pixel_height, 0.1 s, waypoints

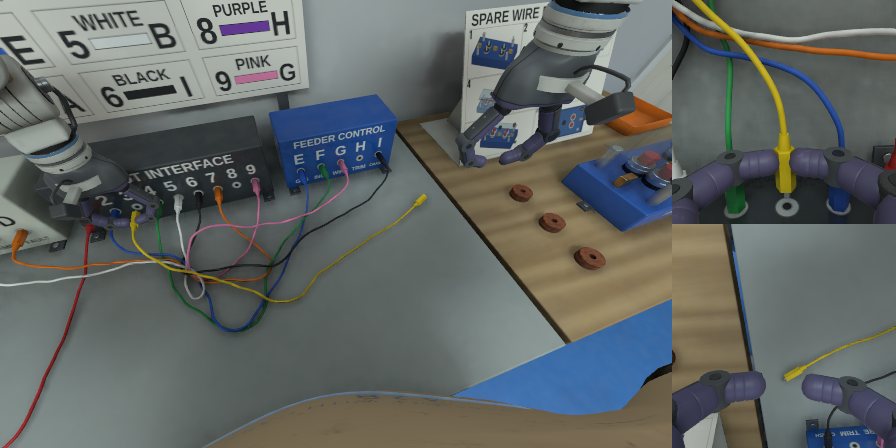R 217 239 281, 0 100 0, -98 0 -18, 22, tips 0 -20 129, 0 19 130. L -365 374 278, 0 100 0, -95 0 -31, 5, tips 0 11 130, 0 -11 130. Base. Camera 414, 0 80 60, 100 0 0

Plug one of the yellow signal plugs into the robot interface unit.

R489164175500500499501t500500500i500500500 L135223039499500500495t500483487i500527479 B500500500
